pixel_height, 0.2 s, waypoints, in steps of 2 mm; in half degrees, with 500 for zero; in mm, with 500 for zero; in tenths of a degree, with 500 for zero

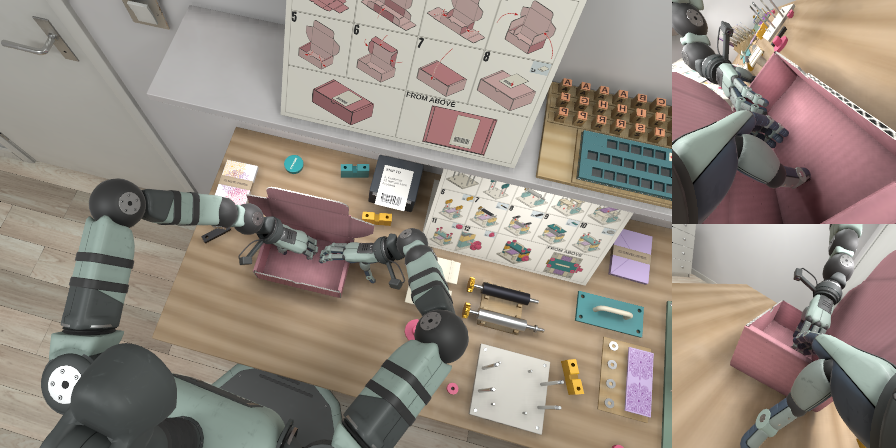R 8 1173 314, -32 90 -29, -92 -22 34, 81, tips 13 -29 91, 18 108 91, 3 109 92, -11 108 90. L -118 1181 364, 0 100 0, -99 0 15, 51, tips 13 -8 104, 17 -71 105, 3 -72 105, -10 -72 102. Base. Camera 1980, -1 94 35, 100 1 0

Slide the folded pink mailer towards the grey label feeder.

R345268419517498496500t499509507i500493506m500494505r500494505 L293247425500500500524t500515500i501486500m500485501r500487501 B500500500
